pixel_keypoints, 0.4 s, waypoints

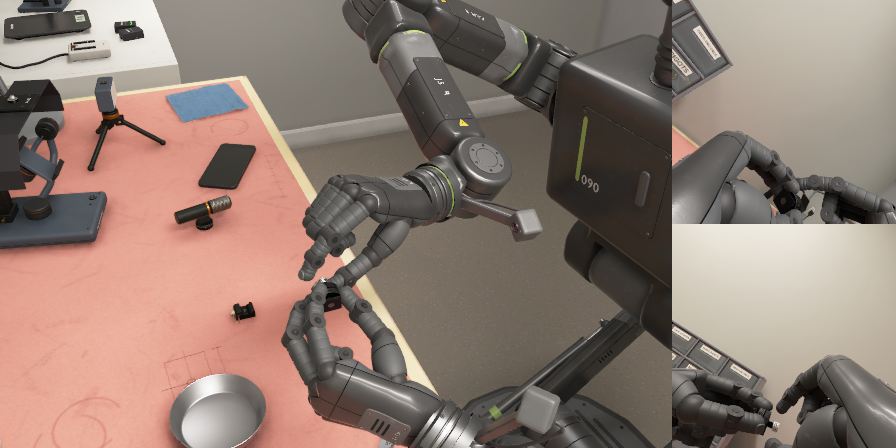R -13 49 604, -65 75 -12, -45 -50 -74, 14, tips 14 26 124, 17 67 126, 6 43 74, -10 40 66, -22 39 60. L -5 71 587, -29 -73 61, 92 -4 39, 14, tips 15 -30 124, 24 -58 125, 7 -61 125, -10 -43 56, -22 -42 51. Camera 616, 0 -81 -58

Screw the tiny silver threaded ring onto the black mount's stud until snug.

R564433505495587498480567503t501500501i498500499m500500500r500500499l500500499 L536795501504613496483616505t503475491i498509496m499513494r499501500l500500500
